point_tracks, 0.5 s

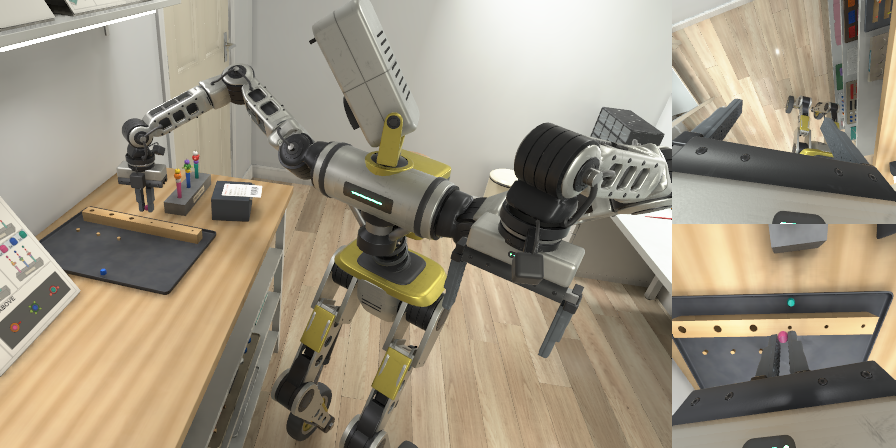R -512 -47 1254, -11 85 52, 99 9 6, 13. L 193 116 559, -10 85 52, -81 -37 46, 110. Base. Camera 742, 10 -85 -52
0: (140.6, 165.0, 1.192)
1: (139.3, 205.1, 1.253)
2: (151.7, 206.2, 1.255)
10: (526.7, 235.9, 0.497)
11: (445.9, 295.3, 0.589)
12: (550.5, 345.9, 0.529)
base: (0.000, 0.000, 0.000)

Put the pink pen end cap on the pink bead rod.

0: (151.6, 146.8, 1.215)
1: (150.5, 187.9, 1.272)
2: (161.7, 187.0, 1.283)
10: (526.7, 235.8, 0.497)
11: (446.0, 295.2, 0.589)
12: (550.5, 345.9, 0.529)
